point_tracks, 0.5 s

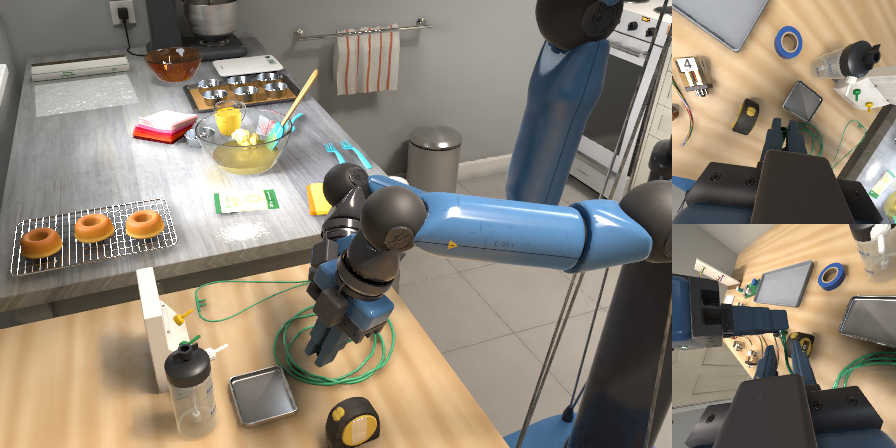R 5 142 849, -5 89 -45, -69 29 67, 24. L -19 166 805, -38 77 52, -65 -62 44, 10. Camera 1536, 0 -85 -53
0: (342.7, 246.7, 0.903)
1: (349.6, 322.7, 0.834)
2: (327.7, 328.5, 0.863)
10: (356.6, 284.1, 0.743)
11: (313.2, 341.3, 0.812)
12: (328.0, 357.7, 0.799)

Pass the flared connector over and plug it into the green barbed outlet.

0: (341.1, 263.8, 0.895)
1: (348.3, 341.1, 0.824)
2: (325.5, 346.7, 0.852)
10: (356.6, 284.2, 0.743)
11: (315.7, 344.2, 0.810)
12: (325.5, 355.0, 0.801)
